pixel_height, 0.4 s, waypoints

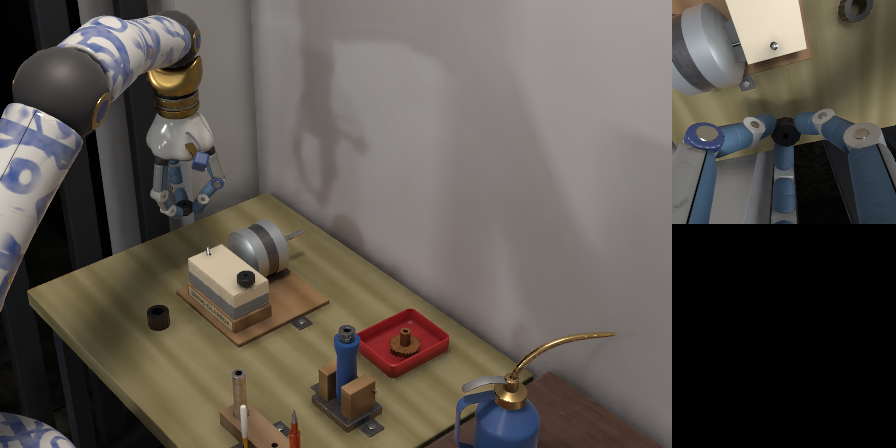R -215 831 1328, 0 100 0, -100 0 9, 18, tips 0 -16 146, 16 9 146, -14 8 145. Base. Camera 950, 0 55 84, 100 0 0

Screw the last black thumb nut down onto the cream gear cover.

R197212126500400500485t500513494i482490490m516491491 B500500500
